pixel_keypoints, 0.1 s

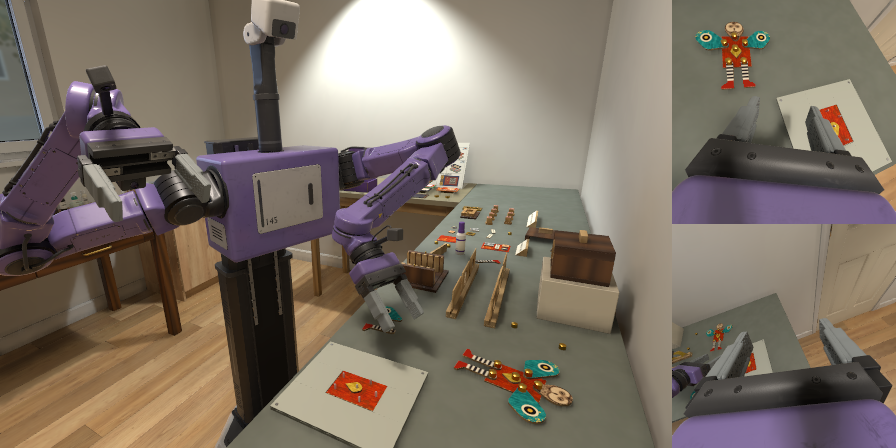R -211 -33 438, 66 61 -43, -68 24 -69, 94. L 124 176 687, 43 81 -39, -82 18 -54, 66. Base. Camera 472, -4 -96 -29

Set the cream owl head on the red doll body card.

R286381500370445500274473500 L555540545573624553600603558 B500500500
